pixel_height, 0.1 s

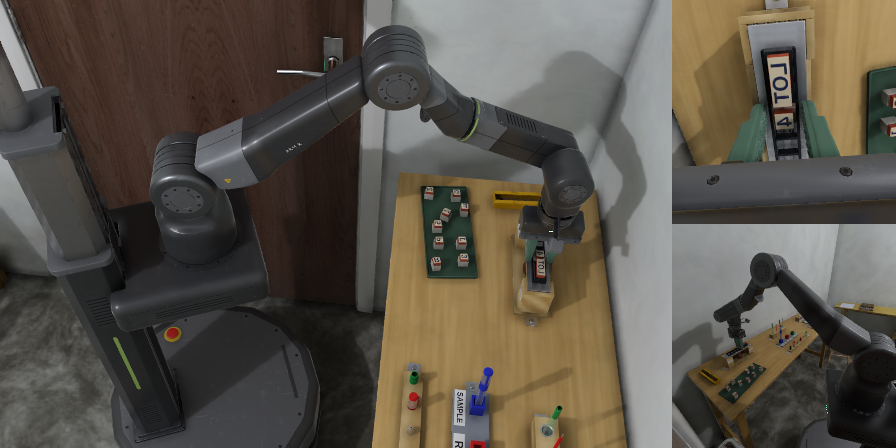R 393 1175 849, -1 100 0, -99 -1 12, 31. Base. Camera 1274, 0 78 62, 100 1 0

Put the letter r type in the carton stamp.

R539252105 B500500500
